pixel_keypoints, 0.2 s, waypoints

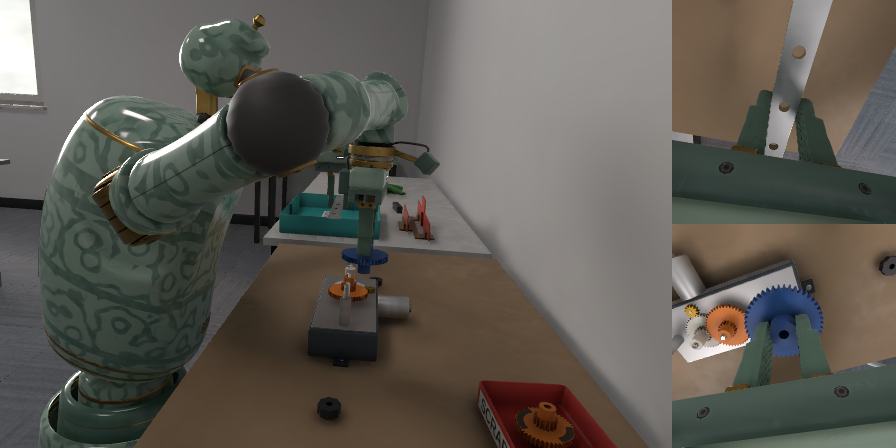R 45 32 737, -6 97 22, -17 21 -96, 22. L 5 -51 1123, -6 97 23, -100 -8 6, 24. Base. Camera 383, 5 -97 -23

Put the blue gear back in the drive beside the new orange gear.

R522414558517521542517526573 L504389500497465499505466501
